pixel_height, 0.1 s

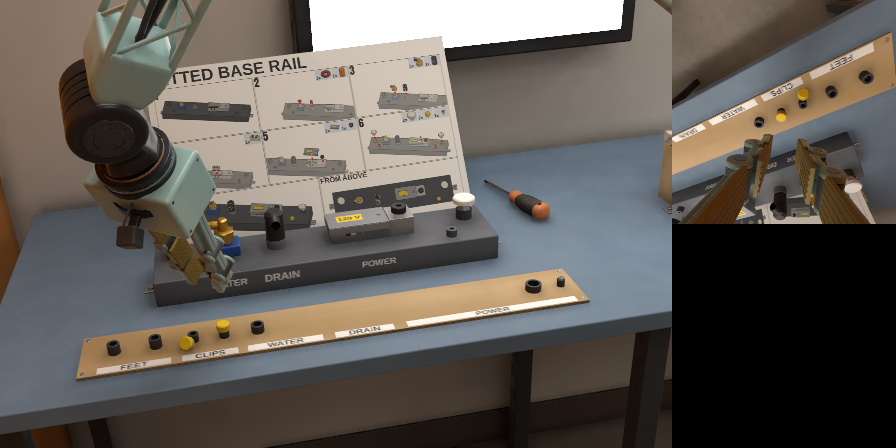R -218 548 978, 13 86 49, -91 -9 40, 34. Base. Camera 677, -3 45 89, 100 6 0

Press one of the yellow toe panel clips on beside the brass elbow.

R177296104504486491500 B500500500
